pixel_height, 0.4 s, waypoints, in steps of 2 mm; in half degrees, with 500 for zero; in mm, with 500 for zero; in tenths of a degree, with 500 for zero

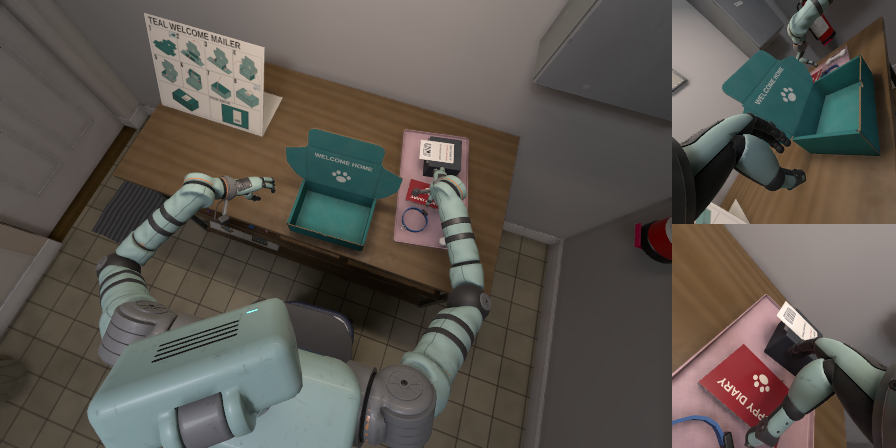R 326 925 440, 0 100 0, 32 0 95, 81, tips 13 -18 99, 18 97 100, 3 98 101. L -201 846 382, 23 97 13, -84 26 -48, 35, tips 13 -15 105, 18 -63 105, 3 -64 105. Base. Camera 1797, 1 95 32, 100 -1 0

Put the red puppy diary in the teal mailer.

R427193415t500509504i500494503m500495502 L264193475500500500499t500500500i500500500m500500500 B500500500
